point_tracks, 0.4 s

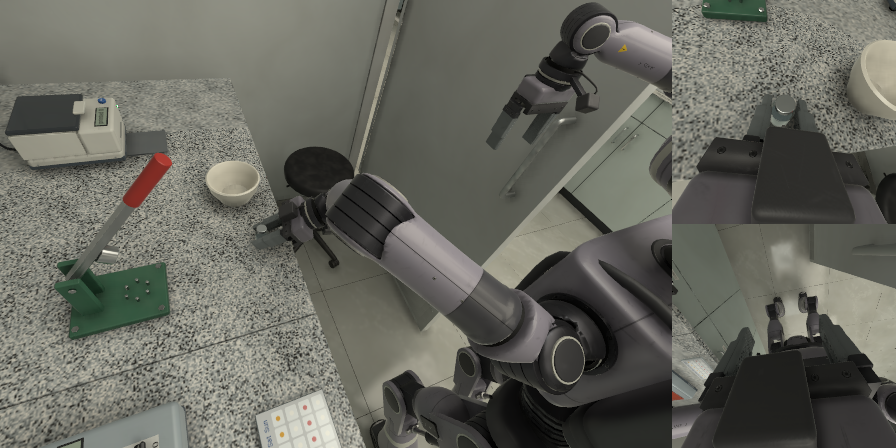R 368 -178 673, -16 64 76, 92 -19 35, 94. L -172 27 739, -89 36 26, -13 -77 62, 34. Camera 632, 16 -64 -76
0: (550.2, 81.8, 0.582)
1: (491.6, 140.3, 0.653)
2: (531.5, 135.0, 0.693)
10: (305.2, 215.7, 0.707)
11: (259.6, 225.8, 0.756)
12: (259.2, 244.7, 0.722)

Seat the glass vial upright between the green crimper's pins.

10: (305.1, 215.4, 0.707)
11: (259.5, 227.3, 0.752)
12: (259.2, 242.7, 0.725)
